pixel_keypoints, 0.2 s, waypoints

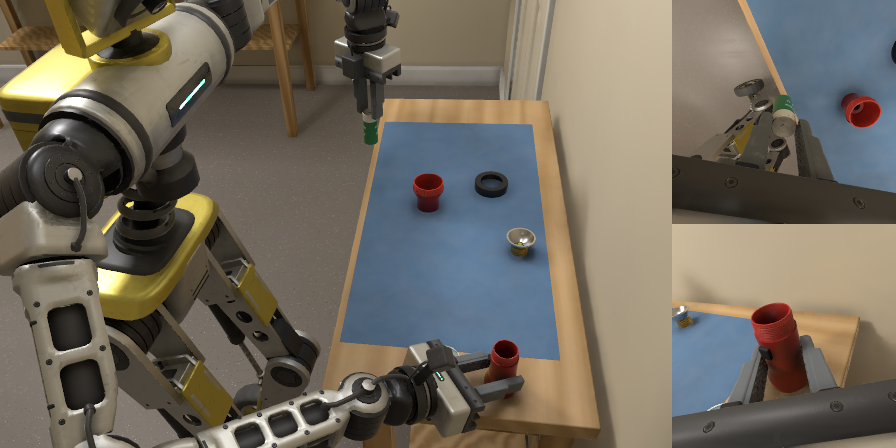R 219 193 814, 91 -10 39, 38 58 -72, 34. L 60 -205 1106, 8 76 65, 69 43 -58, 25. Base. Camera 725, -8 -75 -65

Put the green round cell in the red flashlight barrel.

R578690517651657503659674533 L529232499540332502526322497 B500500500
